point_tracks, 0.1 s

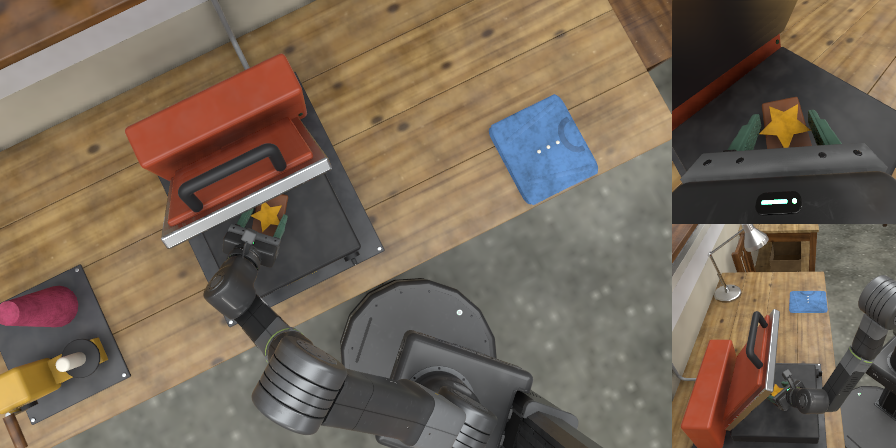R -155 -18 1173, 24 -67 70, 95 30 -4, 69. Camera 1281, -1 -8 -100
0: (246.5, 253.2, 1.089)
1: (246.9, 209.0, 1.175)
2: (284.4, 220.8, 1.171)

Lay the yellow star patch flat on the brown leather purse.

0: (247.3, 252.8, 1.102)
1: (248.2, 209.2, 1.188)
2: (284.8, 221.0, 1.184)
